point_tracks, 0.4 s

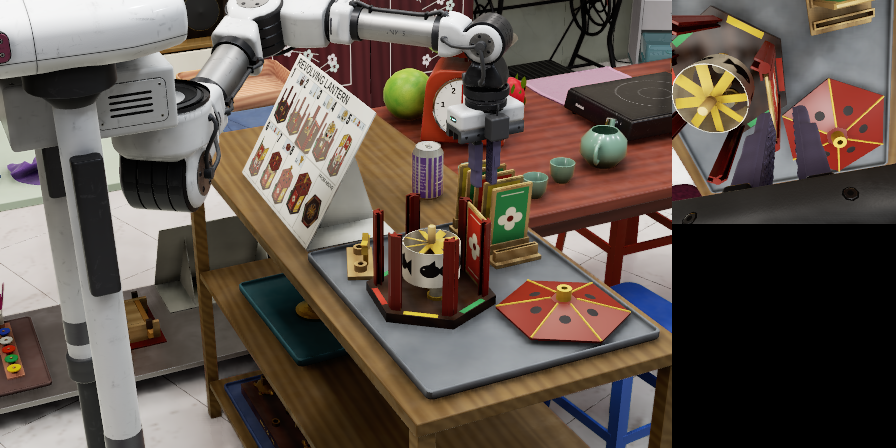R 232 -74 1723, 3 90 44, 92 -20 35, 16. Base. Camera 894, -2 -90 -44
0: (484.8, 103.7, 1.670)
1: (472.8, 178.2, 1.717)
2: (492.8, 173.9, 1.729)
base: (0.000, 0.000, 0.000)

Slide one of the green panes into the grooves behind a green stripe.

0: (507.0, 64.2, 1.697)
1: (500.4, 139.5, 1.741)
2: (510.1, 131.2, 1.767)
